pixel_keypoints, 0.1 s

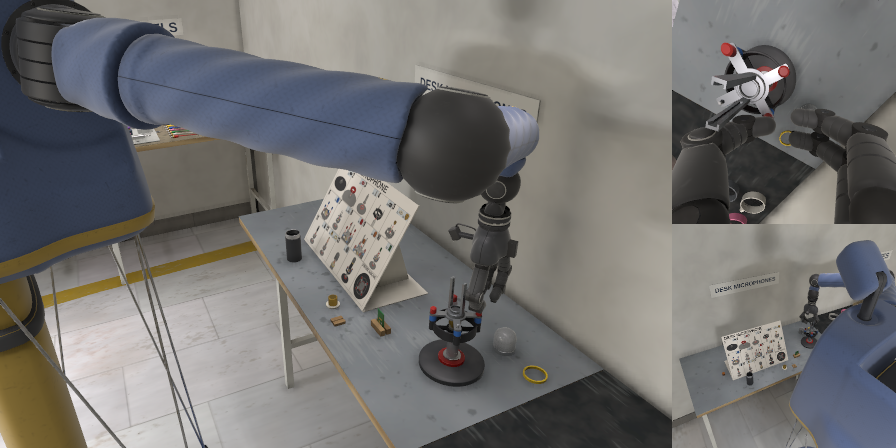R 306 160 1091, 2 90 44, 57 -37 73, 16, tips 0 -22 163, 15 17 160, -15 17 160. Base. Camera 797, -3 -89 -45

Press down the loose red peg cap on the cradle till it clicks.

R652530495643615491651597501t500489503i500504500m500503500 B500500500
